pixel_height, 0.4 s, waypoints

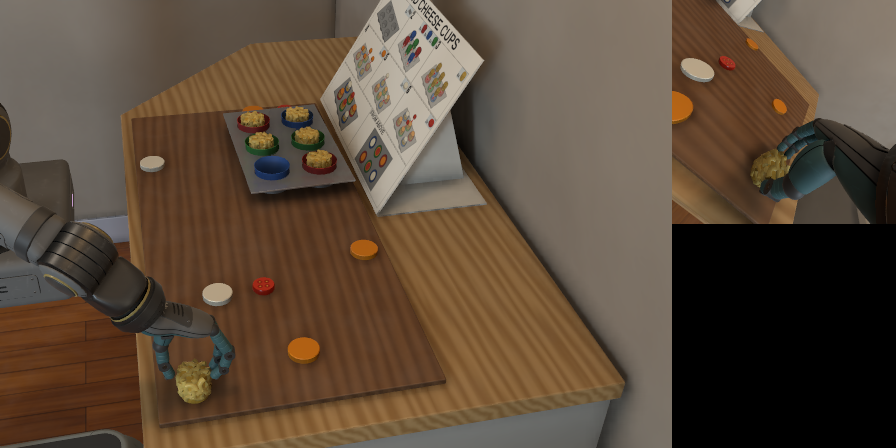R -152 736 744, 0 100 0, 98 0 20, 41, tips 12 12 105, 18 65 105, 3 65 106. Base. Camera 788, 2 57 82, 100 -3 0

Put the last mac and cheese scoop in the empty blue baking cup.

R192367051500499500480t501508499i499493499m500495500 B500500500
